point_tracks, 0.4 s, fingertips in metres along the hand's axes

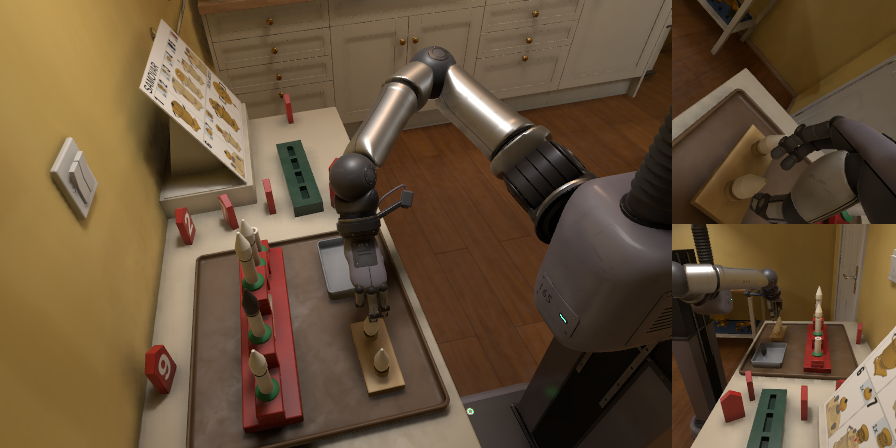R 60 123 677, 7 72 69, 12 68 -73, 33, tips 12 16 104, 20 62 105, 5 62 105, -8 34 55. Base. Camera 666, -6 -73 -68
0: (372.5, 248.6, 0.595)
1: (370.0, 286.8, 0.696)
2: (376.1, 314.0, 0.658)
3 thumb: (0.012, 0.016, 0.104)
4 index: (0.020, 0.062, 0.105)
5 middle: (0.005, 0.062, 0.105)
6 ring: (-0.008, 0.034, 0.055)
base: (0.000, 0.000, 0.000)

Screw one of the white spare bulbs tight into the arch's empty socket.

0: (368.7, 254.8, 0.595)
1: (366.5, 292.5, 0.696)
2: (372.3, 319.9, 0.657)
6 ring: (-0.008, 0.034, 0.056)
